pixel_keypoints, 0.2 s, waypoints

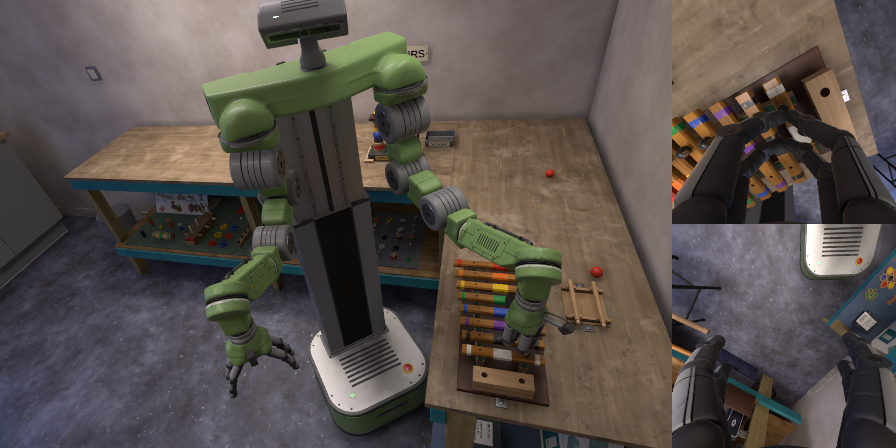R -169 340 922, 15 77 63, 91 -35 21, 126, tips 18 -74 147, 18 74 147, -18 74 147, -18 -74 147. L 428 276 930, 15 77 62, -71 53 -47, 0, tips 18 9 146, 18 -5 144, -18 -6 146, -18 7 146. Base. Camera 955, -15 -77 -62

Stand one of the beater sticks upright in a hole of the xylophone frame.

R411673500396739500456699500 L695620499684675497689663501t500499501i500496503m500498501r500502501 B500500500
